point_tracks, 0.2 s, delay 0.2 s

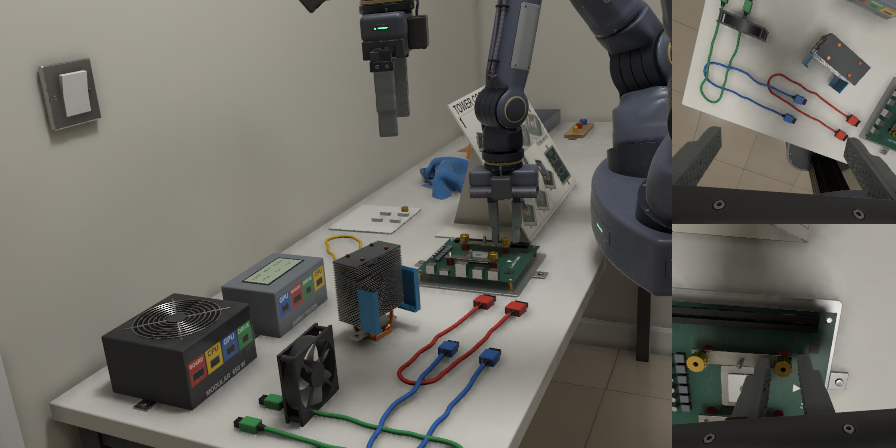R 296 19 1299, 10 95 30, 94 1 -34, 24. L 71 -130 893, 10 95 31, 20 -32 93, 110. Base. Camera 500, -10 -95 -31
0: (502.5, 167.0, 1.263)
1: (492.2, 233.7, 1.306)
2: (517.9, 234.0, 1.291)
10: (386.1, 11.4, 0.856)
11: (400.4, 105.5, 0.953)
12: (386.8, 125.7, 0.833)
base: (0.000, 0.000, 0.000)

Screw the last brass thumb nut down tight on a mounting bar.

0: (498.5, 156.8, 1.260)
1: (488.1, 224.1, 1.303)
2: (513.9, 224.1, 1.289)
10: (386.0, 11.4, 0.856)
11: (400.4, 105.5, 0.953)
12: (386.7, 125.6, 0.833)
